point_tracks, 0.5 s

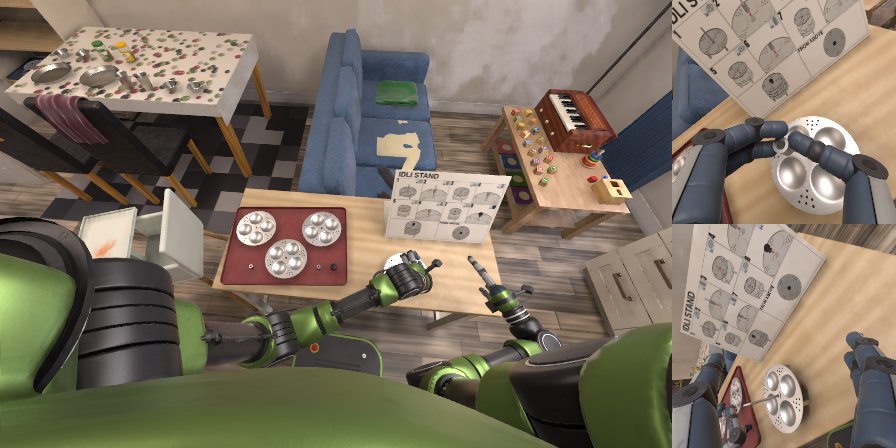R 472 169 816, -8 -43 90, 55 73 40, 126, tips 0 -75 146, 12 74 147, -12 74 147. L 276 122 851, 25 -35 90, 69 72 9, 4, tips 0 12 130, 12 -5 129, -12 -12 130. Base. Camera 971, 0 -49 -87
0: (503.4, 300.4, 0.708)
1: (471.0, 259.5, 0.787)
2: (484.9, 288.4, 0.846)
3: (0.000, -0.075, 0.146)
4: (0.012, 0.074, 0.147)
5: (-0.012, 0.074, 0.147)
10: (417.2, 277.7, 0.743)
11: (417.6, 260.8, 0.852)
12: (413.1, 256.0, 0.850)
13: (0.000, 0.012, 0.130)
14: (0.012, -0.005, 0.129)
15: (-0.012, -0.012, 0.130)
base: (0.000, 0.000, 0.000)

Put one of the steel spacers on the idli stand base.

0: (503.4, 300.5, 0.708)
1: (471.0, 259.5, 0.787)
2: (484.9, 288.4, 0.845)
10: (416.7, 278.3, 0.749)
11: (417.1, 261.2, 0.858)
12: (413.3, 257.1, 0.856)
13: (0.000, 0.009, 0.129)
15: (-0.012, -0.008, 0.128)
